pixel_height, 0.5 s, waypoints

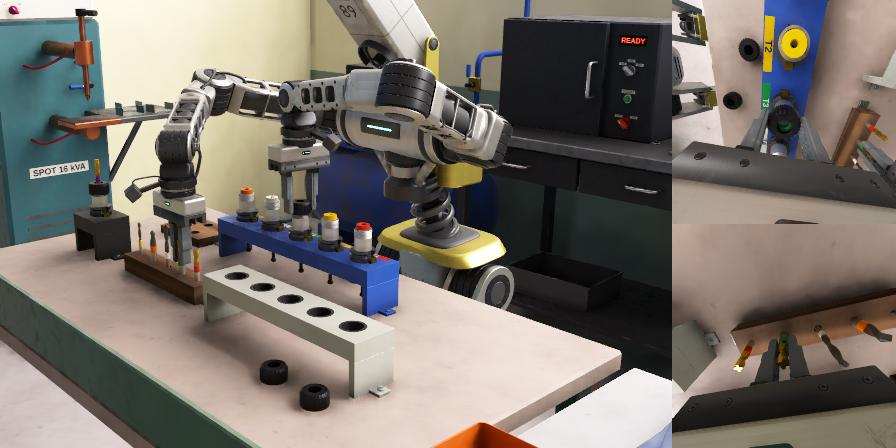R -290 491 1472, 0 100 0, -67 0 74, 13. L -69 410 1539, 0 100 -1, -82 0 -58, 41. Base. Camera 561, 0 28 96, 100 0 0

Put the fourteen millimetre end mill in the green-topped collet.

R181256069500500500487 L299203153501500500517
